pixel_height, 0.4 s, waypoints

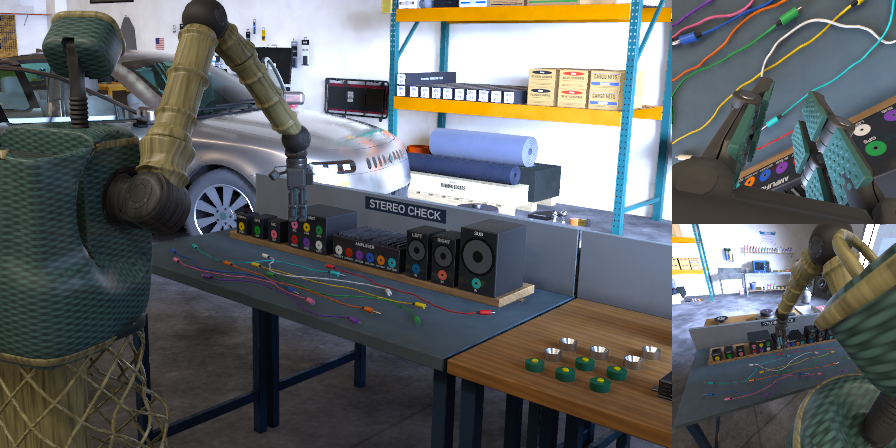R -111 519 2415, 2 100 -1, 5 1 100, 30. Camera 711, 0 22 98, 100 -1 0

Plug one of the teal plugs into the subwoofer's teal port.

R313246089499551498500
